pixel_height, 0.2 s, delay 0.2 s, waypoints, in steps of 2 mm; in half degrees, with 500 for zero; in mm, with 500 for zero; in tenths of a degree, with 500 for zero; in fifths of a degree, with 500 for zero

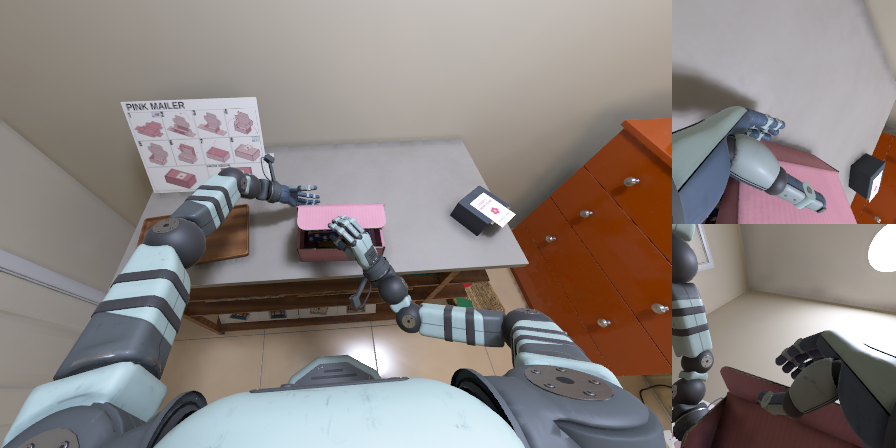R -6 493 309, -77 3 64, 1 -100 5, 36, tips 13 15 104, 17 63 105, 3 64 105, -10 64 102. L -64 588 509, 100 0 1, 0 -93 -36, 81, tips 12 11 103, 18 -87 105, 3 -89 105, -10 -90 102. Base. Head -4 56. Camera 1496, 0 83 56, 100 0 0

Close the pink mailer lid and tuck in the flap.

R325225502500500500501t500500500i500500500m499500500r500500500 L314193454500500500499t500500500i500498499m500500500r500500500 B500500500
